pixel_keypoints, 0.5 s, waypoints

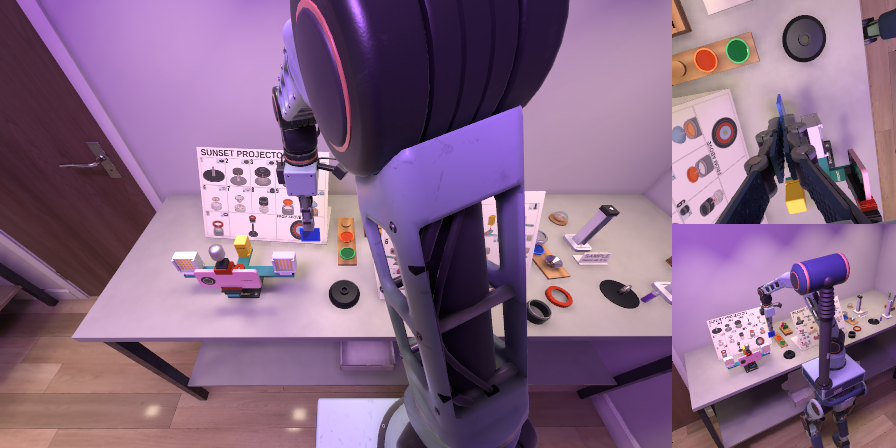R -66 -4 646, 0 69 73, 1 73 -69, 2. Base. Head 0 46. Camera 694, 0 -70 -72

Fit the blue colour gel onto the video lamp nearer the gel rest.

R442456443450511447450519454
